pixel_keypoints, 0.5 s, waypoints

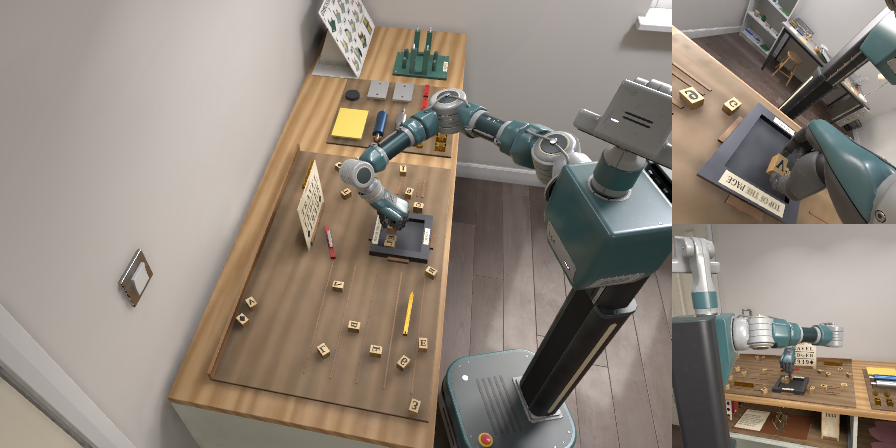R 162 4 1459, 2 67 75, 98 13 -14, 14, tips 15 26 124, 15 65 126, 7 45 67, -10 41 59, -21 41 54. Base. Camera 2030, -2 -66 -75

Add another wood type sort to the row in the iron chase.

R558466513552508511559511513t500506498i501493498r500499501l500500500 B500500500
